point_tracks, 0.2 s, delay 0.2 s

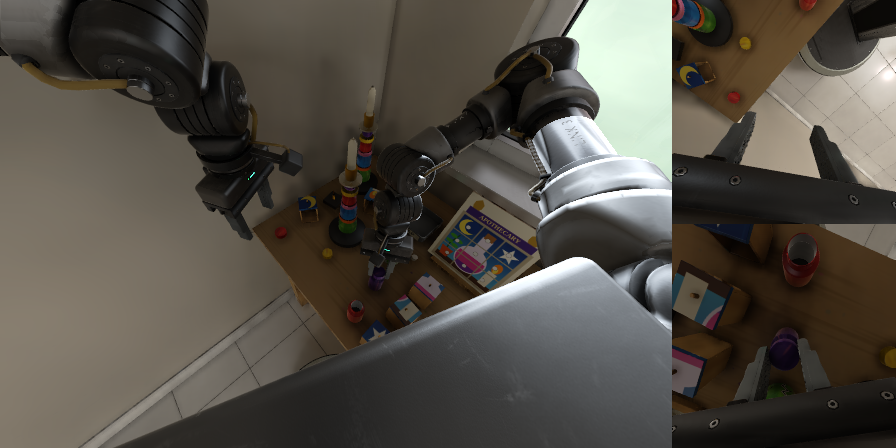R 110 122 619, -5 75 65, -97 -19 14, 32. L -141 -12 430, 0 58 81, -35 76 -54, 63. Base. Head -20 54. Camera 659, 0 -58 -81
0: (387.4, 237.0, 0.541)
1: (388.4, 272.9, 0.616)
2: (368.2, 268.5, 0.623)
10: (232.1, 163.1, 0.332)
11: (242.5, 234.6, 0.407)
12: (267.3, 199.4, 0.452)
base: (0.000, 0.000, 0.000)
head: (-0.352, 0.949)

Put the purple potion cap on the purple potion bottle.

0: (386.6, 239.0, 0.545)
1: (381.7, 273.2, 0.622)
2: (373.5, 271.4, 0.625)
10: (231.8, 163.2, 0.332)
11: (242.2, 234.6, 0.407)
12: (267.0, 199.4, 0.452)
head: (-0.350, 0.949)
